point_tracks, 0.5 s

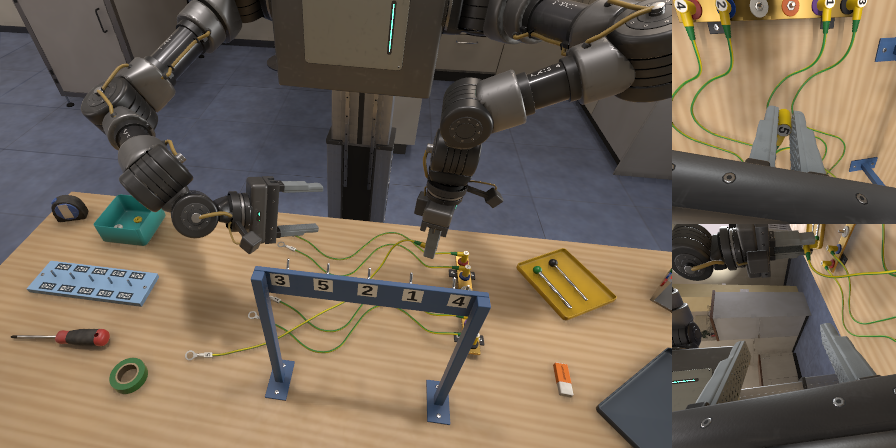R -42 -29 730, 92 -6 40, -12 91 41, 70. L 188 49 779, -5 81 58, -39 52 -76, 13. Camera 736, 0 -71 -70
0: (247.1, 210.1, 0.682)
1: (314.6, 184.1, 0.711)
2: (309.9, 229.2, 0.748)
10: (443.0, 196.0, 0.710)
11: (428.2, 252.4, 0.767)
12: (431.7, 243.0, 0.792)

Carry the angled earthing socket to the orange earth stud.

0: (247.0, 210.2, 0.682)
1: (314.5, 183.9, 0.711)
2: (309.9, 229.0, 0.748)
10: (484.3, 233.0, 0.718)
11: (469.6, 277.8, 0.795)
12: (466.9, 270.0, 0.809)
